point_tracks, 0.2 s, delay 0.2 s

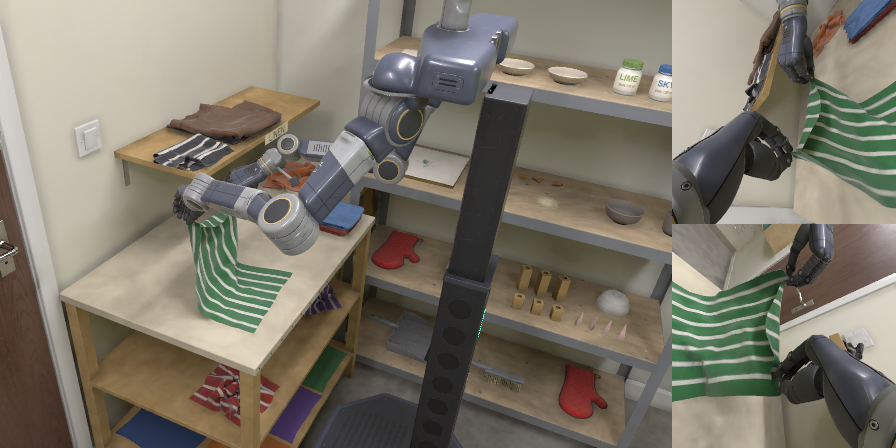R -305 -62 1694, -49 68 55, -70 8 -71, 0, tips 15 42 122, 21 50 125, 4 53 124, -13 48 122, -28 49 109. L -382 -11 1488, -46 65 61, 2 69 -72, 0, tips 14 -41 122, 20 -54 125, 4 -53 124, -13 -49 122, -28 -51 109. Base. Camera 1837, 7 -86 -50
0: (249.0, 173.1, 1.627)
1: (235.6, 202.1, 1.701)
2: (230.0, 202.5, 1.687)
3: (0.015, 0.042, 0.122)
4: (0.021, 0.050, 0.125)
5: (0.004, 0.053, 0.124)
6: (-0.013, 0.048, 0.122)
7: (-0.028, 0.049, 0.109)
10: (203.6, 187.2, 1.414)
11: (188.5, 221.4, 1.480)
12: (189.8, 216.1, 1.495)
13: (0.014, -0.041, 0.122)
14: (0.020, -0.054, 0.125)
15: (0.004, -0.053, 0.124)
16: (-0.013, -0.049, 0.122)
17: (-0.028, -0.051, 0.109)
base: (0.000, 0.000, 0.000)

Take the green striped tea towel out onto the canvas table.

0: (241.2, 185.9, 1.640)
1: (224.8, 213.2, 1.710)
2: (219.7, 213.7, 1.694)
3: (0.016, 0.047, 0.120)
4: (0.021, 0.046, 0.123)
5: (0.004, 0.051, 0.123)
10: (198.6, 201.2, 1.422)
11: (180.3, 233.4, 1.485)
12: (181.1, 227.8, 1.499)
13: (0.016, -0.047, 0.120)
14: (0.020, -0.048, 0.123)
